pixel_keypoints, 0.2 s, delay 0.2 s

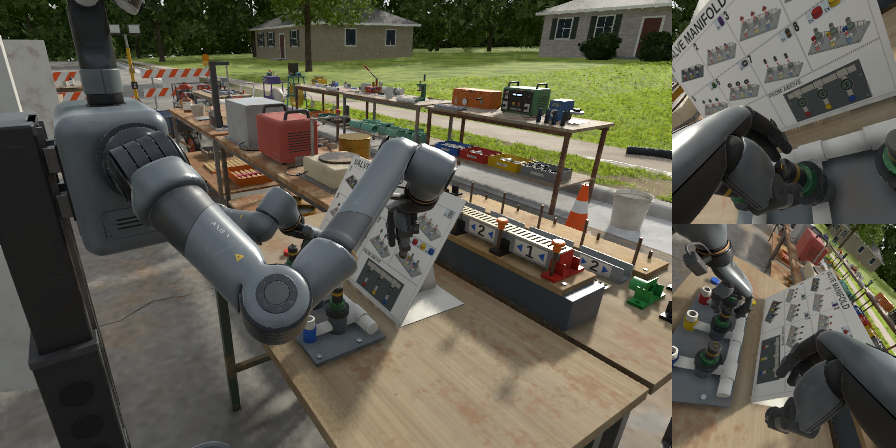R 135 46 886, 0 92 39, -12 -39 91, 37, tips 16 20 123, 26 74 124, 6 74 125, -13 40 66. L -57 108 1099, 0 92 39, -61 31 -73, 38, tips 17 -19 123, 26 -74 124, 6 -74 124, -13 -40 67. Base. Camera 665, 0 -92 -39

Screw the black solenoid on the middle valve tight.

R566451500566541497559521503t499500500i500500501m500500500r500500500 L477498500471566502482555497t500496500i500504500m500504500r500500499 B500500500
